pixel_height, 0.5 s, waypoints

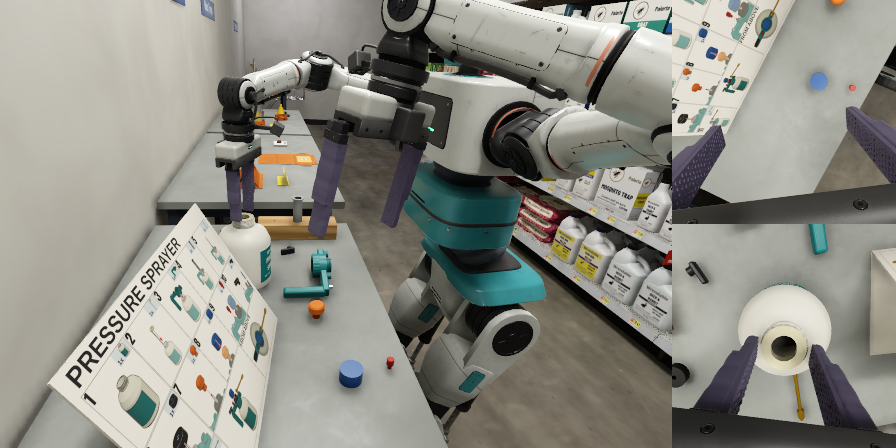R -196 348 819, 0 100 1, -22 1 -97, 54. L 42 208 476, -17 98 -3, 75 15 65, 128. Base. Camera 536, 3 41 91, 100 -6 0

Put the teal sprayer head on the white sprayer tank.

R260208203504491500500 L356220328
